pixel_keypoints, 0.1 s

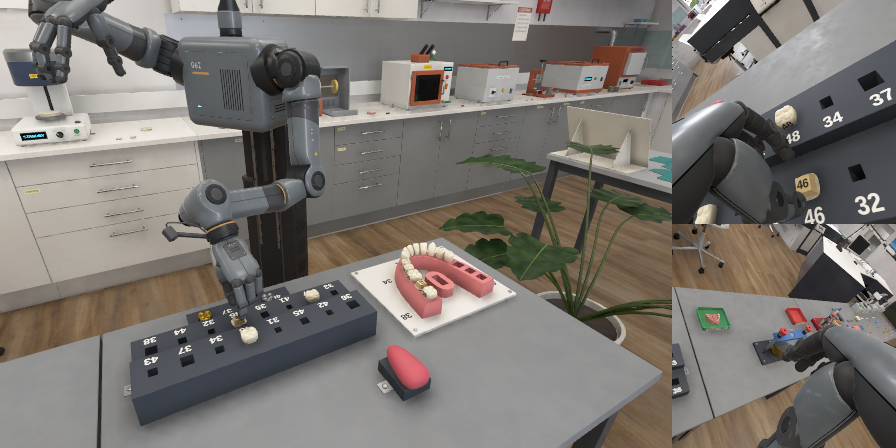R -437 -271 678, -1 90 44, -42 40 -82, 96, tips 17 -13 122, 29 106 123, 6 107 125, -18 107 121. L -197 165 775, 0 89 45, -69 -32 65, 19, tips 17 -22 123, 26 -71 125, 6 -43 75, -13 -40 66. Base. Camera 571, 1 -90 -44

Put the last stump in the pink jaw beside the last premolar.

R234155500 L396546503399615500407626505t500500500i500500500m500500499r500500499 B500500500
